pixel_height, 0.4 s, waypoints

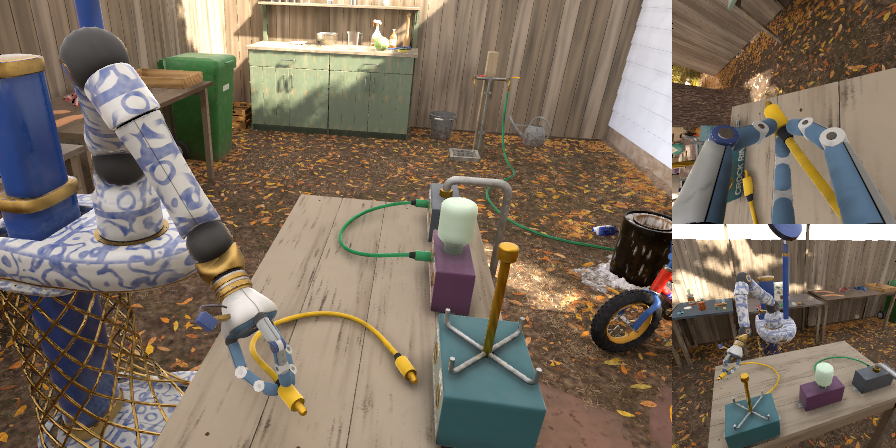R -67 524 542, 51 58 -63, -38 81 45, 14, tips 0 -18 146, 12 5 147, -13 6 148. Base. Camera 607, 1 44 90, 100 -3 0

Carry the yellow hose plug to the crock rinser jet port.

R309393083500462499486t500508496i480494489m521494489 B500500500
